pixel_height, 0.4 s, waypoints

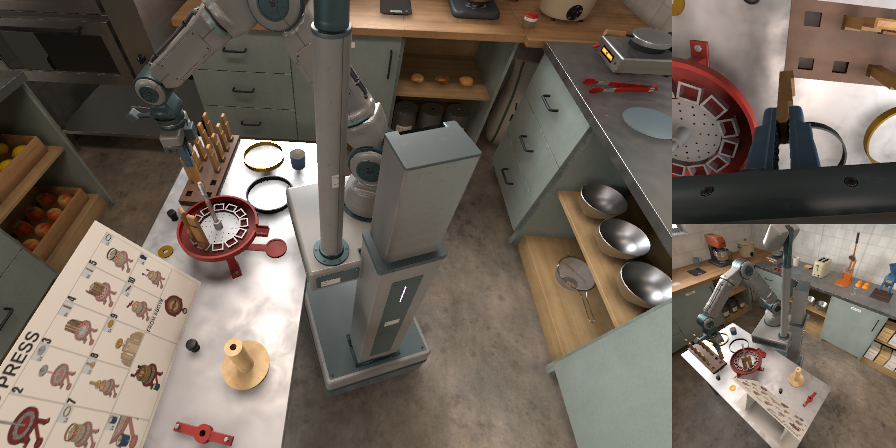R -397 637 702, 0 100 0, -11 0 99, 8. Base. Camera 840, 1 80 61, 100 -1 0

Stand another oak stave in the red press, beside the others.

R182161223500421500492 B500500500
